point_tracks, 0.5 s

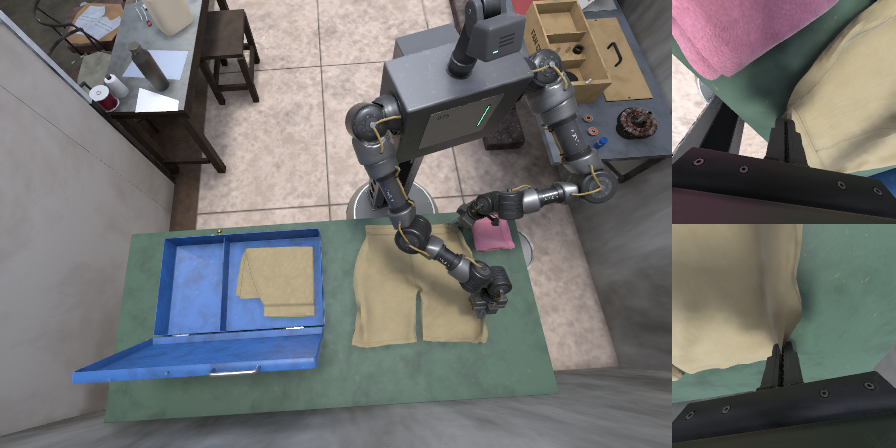R 524 328 1227, 6 71 70, 100 -9 1, 3. L 468 -1 1340, -27 34 90, -59 68 -44, 2. Base. Camera 1333, -3 -34 -94
0: (488.7, 295.1, 1.143)
1: (476.8, 313.9, 1.227)
2: (483.1, 313.3, 1.227)
10: (472.9, 211.4, 1.232)
11: (452.4, 224.7, 1.335)
12: (454.8, 220.8, 1.345)
base: (0.000, 0.000, 0.000)

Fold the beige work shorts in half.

0: (486.8, 292.4, 1.087)
1: (475.3, 312.5, 1.171)
2: (481.4, 311.4, 1.172)
10: (471.7, 208.1, 1.196)
11: (450.5, 221.3, 1.300)
12: (453.4, 218.4, 1.309)
